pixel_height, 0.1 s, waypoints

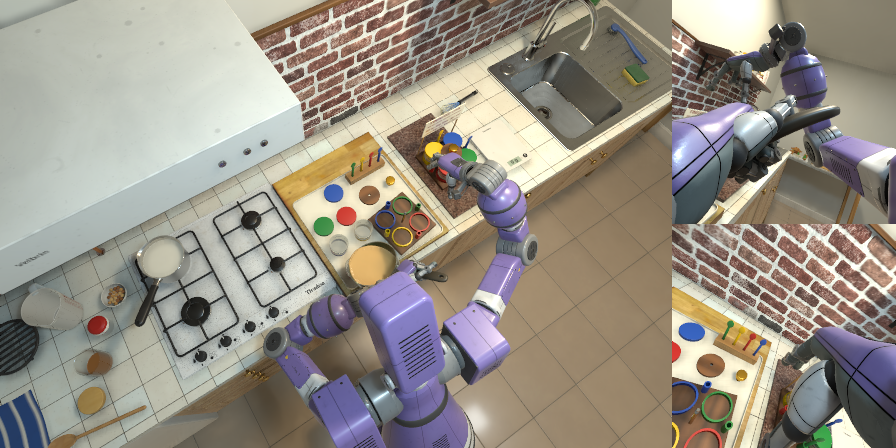R 324 1083 614, -3 100 7, -43 -7 90, 96, tips 15 -12 123, 24 101 126, 6 107 125, -10 40 66. L 291 1153 325, 94 33 -5, -22 49 -85, 0, tips 65 -97 79, 22 -43 67, 5 -39 62, -12 -45 64. Base. Camera 1411, 1 92 40, 100 -1 0

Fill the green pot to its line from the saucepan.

R440179329t500500500i500504499m500500500r500500499 L433277261502500505500t500501502i500499496m500497494r500498496 B500500500
